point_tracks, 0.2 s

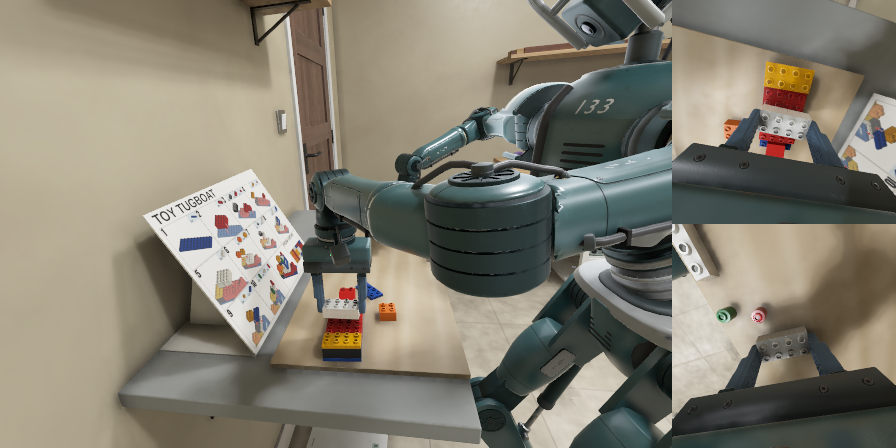R 222 27 1024, 7 94 32, -96 -2 27, 63. L 10 143 595, 7 95 31, -98 2 17, 63. Base. Camera 401, -7 -94 -32
0: (407.5, 193.9, 0.986)
1: (421.3, 232.4, 1.013)
2: (393.8, 231.6, 1.035)
10: (335.6, 240.6, 0.557)
11: (317.8, 303.0, 0.602)
12: (363.7, 304.0, 0.587)
base: (0.000, 0.000, 0.000)

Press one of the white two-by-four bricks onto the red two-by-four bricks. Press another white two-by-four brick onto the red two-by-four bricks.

0: (407.6, 193.9, 0.986)
1: (419.4, 232.4, 1.015)
2: (395.6, 231.6, 1.034)
10: (336.4, 243.5, 0.553)
11: (321.4, 306.7, 0.595)
12: (361.7, 306.3, 0.587)
